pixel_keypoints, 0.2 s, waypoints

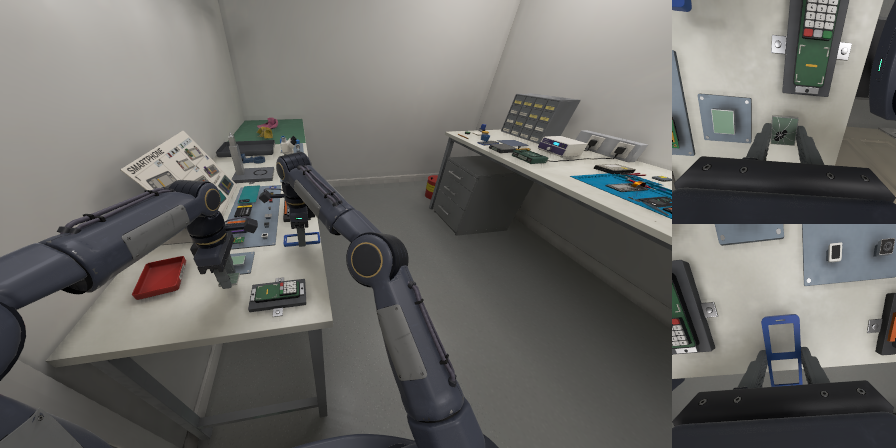R -106 39 694, 0 81 59, -15 -58 80, 47. L -270 132 562, 1 81 58, 15 58 -80, 35. Base. Camera 497, 0 -81 -59

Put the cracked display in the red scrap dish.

R461468500465526506465509494 L355518516370583520375562508 B500500500
